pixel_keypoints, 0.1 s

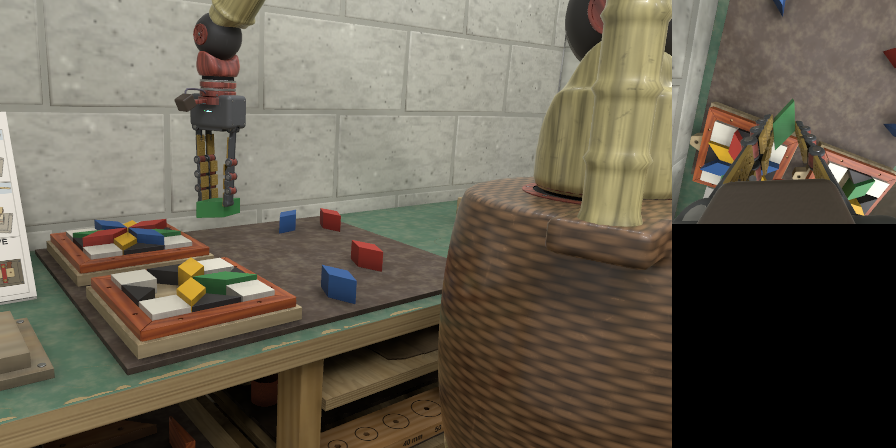R -218 -56 1050, -5 97 24, 88 16 -45, 34. Base. Camera 1186, 5 -97 -23

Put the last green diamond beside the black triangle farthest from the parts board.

R372359444363459444381464444 B500500500
